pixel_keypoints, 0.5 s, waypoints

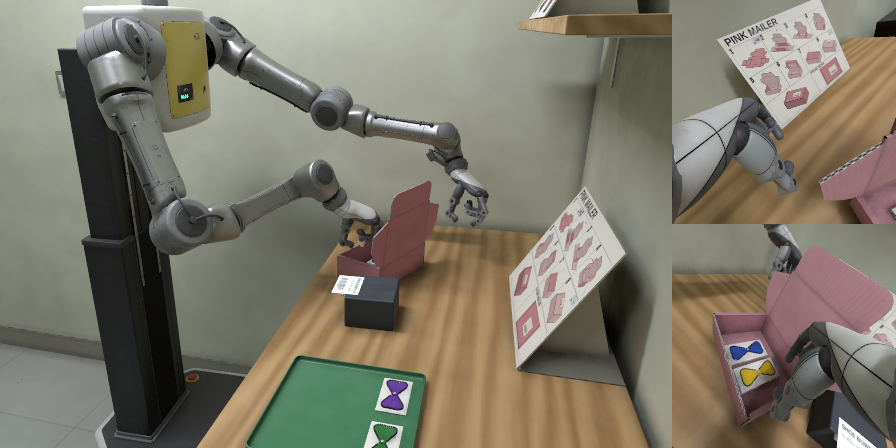R 69 56 1367, 5 87 49, 100 -6 0, 27, tips 15 21 122, 17 81 124, 7 47 80, -11 43 71. L 350 -3 1454, -19 98 11, -77 -22 60, 23, tips 15 -23 122, 17 -78 123, 7 -47 81, -11 -43 71. Base. Camera 1430, -1 -94 -35

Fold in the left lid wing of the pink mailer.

R514478486514535497527540483t500501499i500499500m500500500r500500500 L635432500620494499631498502t500499500i500500500m500500500r500500500 B500500500
